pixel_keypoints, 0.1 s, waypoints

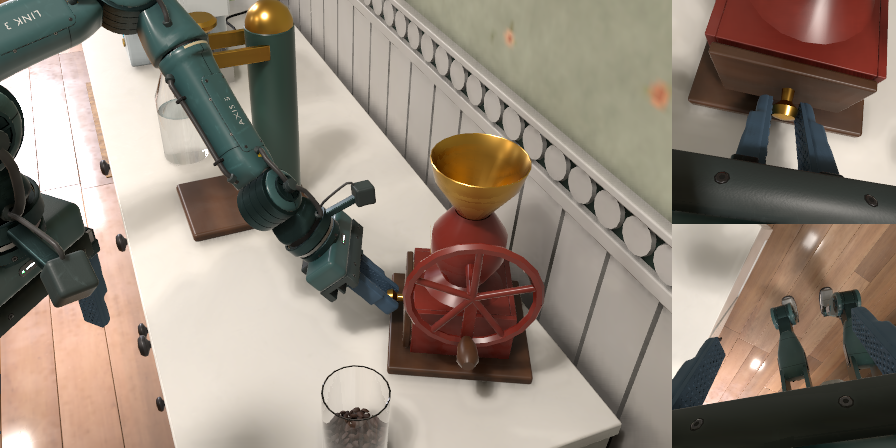R -222 105 546, 0 79 62, -41 56 -71, 110. L 67 94 947, 70 59 39, -9 62 -78, 21. Camera 712, 0 -79 -62

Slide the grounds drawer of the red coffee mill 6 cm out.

R162522500 L479524503543612510544596493
